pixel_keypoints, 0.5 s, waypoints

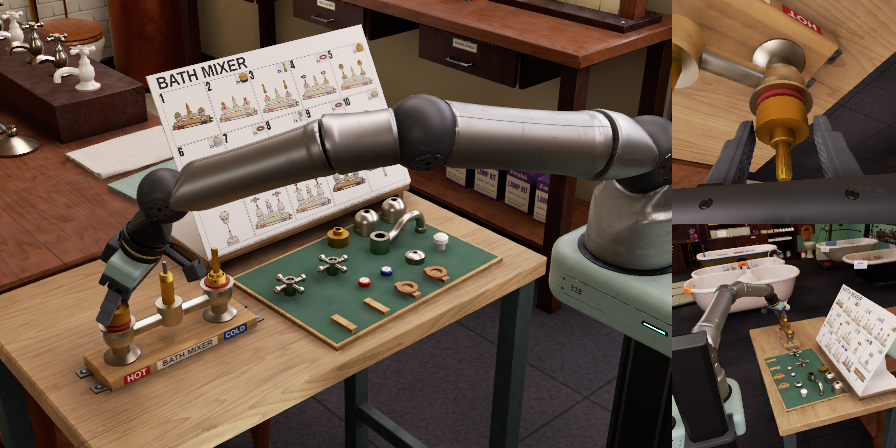R -334 124 1377, -44 73 52, -26 45 -85, 48. Base. Camera 1680, -1 -88 -47

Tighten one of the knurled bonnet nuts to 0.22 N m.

R304511533269607496289635504 B500500500
